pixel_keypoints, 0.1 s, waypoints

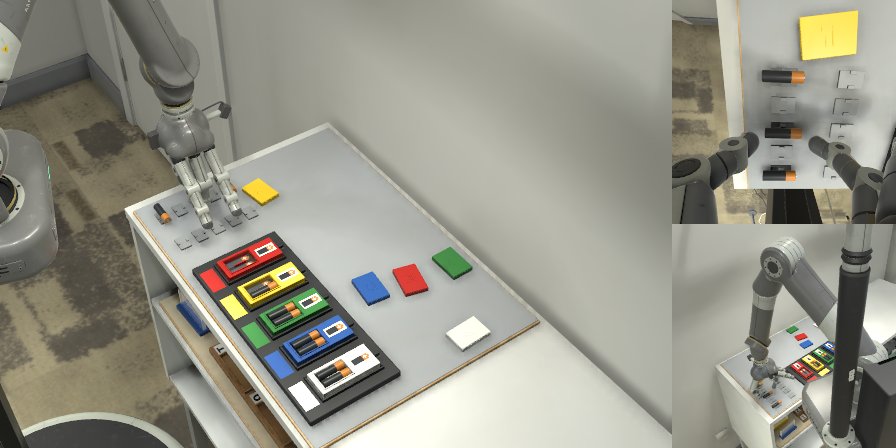R -275 -72 1811, 4 74 67, 54 54 -64, 57, tips 0 -41 176, 30 123 158, 0 39 178, -30 125 157. Base. Camera 1248, -2 -72 -69

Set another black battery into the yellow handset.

R349375504349435503366464505t500500500i500501499m500501500r500499500 B501500500
